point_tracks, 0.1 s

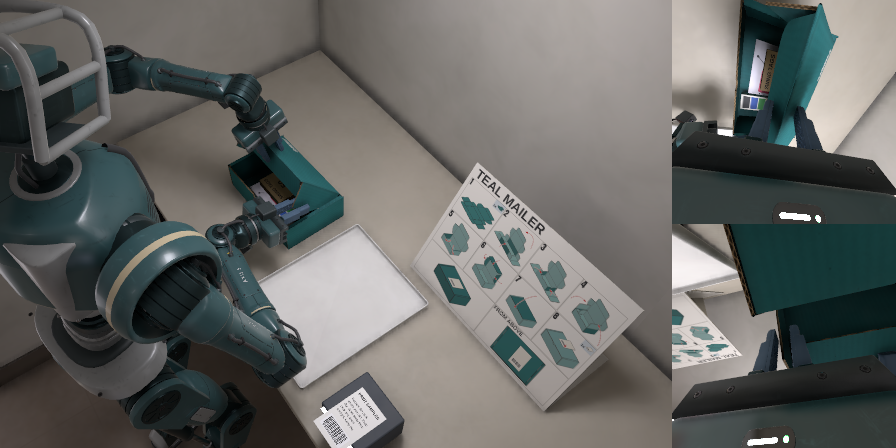R -81 -41 1408, 78 -38 50, -61 -63 48, 18. L -146 -167 1424, 19 45 87, 75 -64 17, 30. Base. Camera 1234, -2 -59 -81
0: (254.6, 225.3, 1.349)
1: (304.3, 210.1, 1.399)
2: (294.5, 199.8, 1.417)
10: (255.3, 118.5, 1.319)
11: (279.6, 143.1, 1.428)
12: (262.8, 156.8, 1.419)
base: (0.000, 0.000, 0.000)

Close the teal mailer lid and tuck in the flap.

0: (255.0, 225.3, 1.349)
1: (306.8, 212.4, 1.395)
2: (292.8, 197.7, 1.421)
10: (255.4, 118.9, 1.320)
11: (279.1, 144.1, 1.429)
12: (263.1, 157.0, 1.420)
